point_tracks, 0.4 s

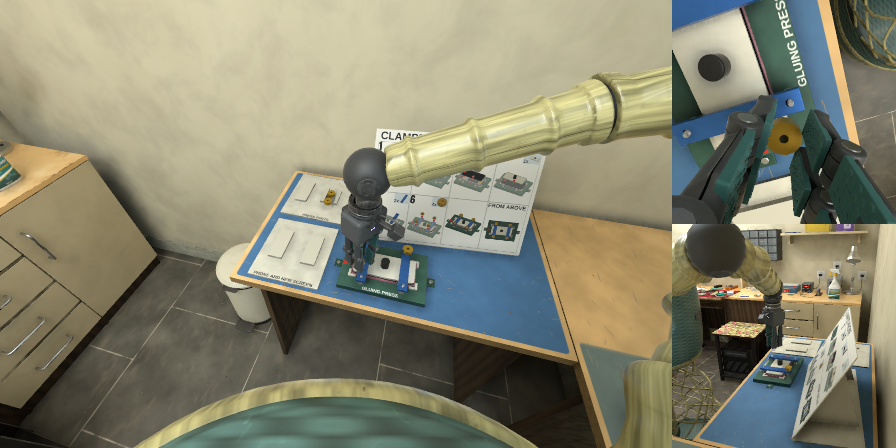R 55 75 654, 0 70 71, -76 47 -46, 23. Base. Head 0 46. Camera 622, 0 -70 -72
0: (362.5, 218.6, 0.568)
1: (365.5, 251.1, 0.664)
2: (352.1, 260.8, 0.644)
base: (0.000, 0.000, 0.000)
head: (0.000, 0.798)

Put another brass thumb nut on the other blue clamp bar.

0: (365.3, 229.7, 0.577)
1: (364.4, 260.0, 0.672)
2: (358.4, 270.2, 0.652)
